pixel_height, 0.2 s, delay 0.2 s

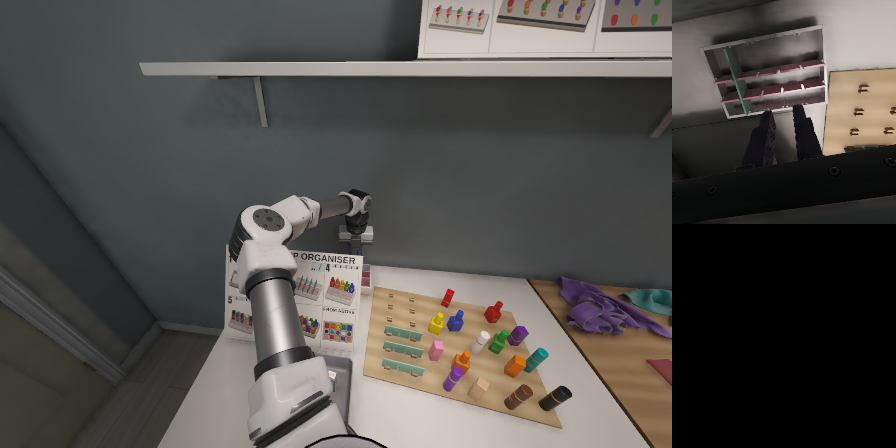R 66 555 595, 0 100 0, 100 0 -6, 20. Base. Camera 711, 0 57 82, 100 0 0

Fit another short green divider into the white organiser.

R371259157500466500500 B500500500
